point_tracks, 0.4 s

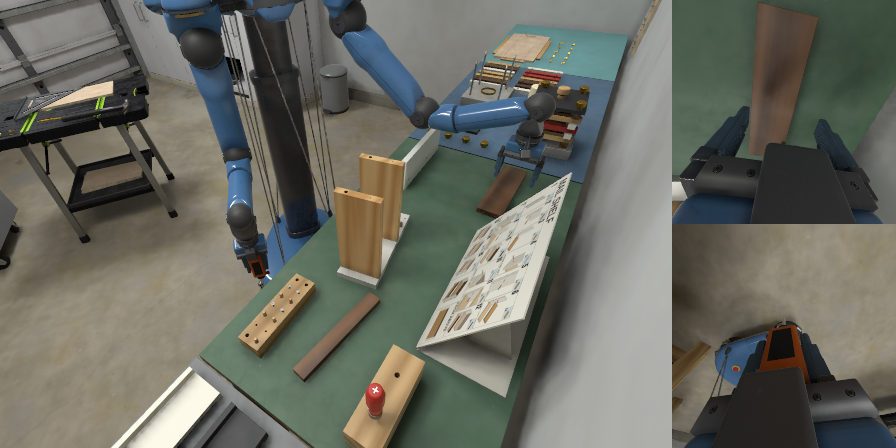R -260 139 1160, 7 72 69, -97 20 -12, 46. L 547 -145 1074, 7 71 70, 81 37 -46, 94. Base. Camera 1557, -7 -71 -70
0: (247.9, 240.2, 1.077)
1: (266.5, 262.8, 1.164)
2: (246.6, 267.2, 1.157)
10: (525.8, 141.3, 0.990)
11: (533.5, 181.5, 1.048)
12: (494.7, 169.9, 1.100)
base: (0.000, 0.000, 0.000)

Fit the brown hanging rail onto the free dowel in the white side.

0: (247.8, 240.0, 1.077)
1: (265.0, 262.9, 1.163)
2: (247.9, 266.6, 1.156)
10: (517.7, 143.3, 1.007)
11: (525.5, 182.7, 1.064)
12: (487.8, 171.1, 1.117)
